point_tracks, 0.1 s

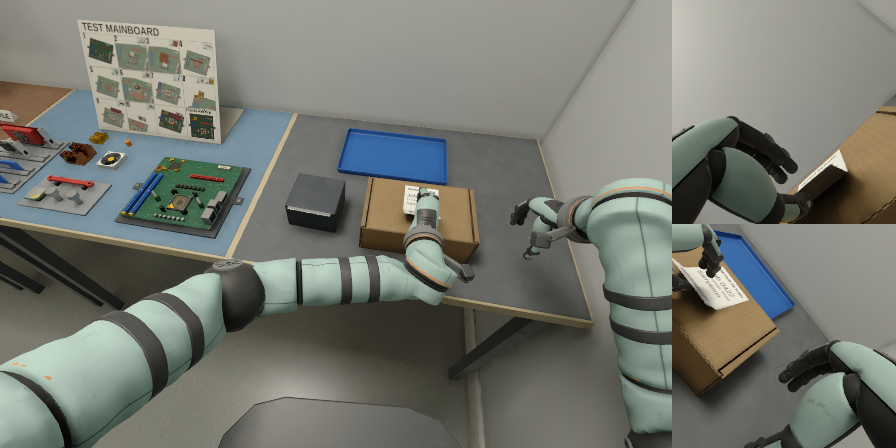R 334 22 551, 1 60 80, 7 -80 60, 60, tips 13 3 105, 17 75 105, 3 76 106. L 182 -28 639, 13 -8 99, -9 99 9, 20, tips 13 -23 104, 18 -56 106, 3 -56 105. Base. Camera 607, -1 -60 -80
0: (560.4, 189.0, 0.455)
1: (528.5, 254.5, 0.527)
2: (515.3, 217.9, 0.575)
3: (0.013, 0.003, 0.105)
4: (0.017, 0.075, 0.105)
5: (0.003, 0.076, 0.106)
10: (433.4, 211.7, 0.521)
11: (421.3, 219.0, 0.641)
12: (423.5, 199.7, 0.638)
13: (0.013, -0.023, 0.104)
14: (0.018, -0.056, 0.106)
15: (0.003, -0.056, 0.105)
base: (0.000, 0.000, 0.000)

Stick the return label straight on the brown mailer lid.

0: (560.1, 189.0, 0.455)
1: (528.4, 254.6, 0.526)
2: (515.1, 217.7, 0.575)
10: (433.8, 211.9, 0.511)
11: (421.7, 220.5, 0.631)
12: (424.0, 200.6, 0.628)
13: (0.014, -0.023, 0.104)
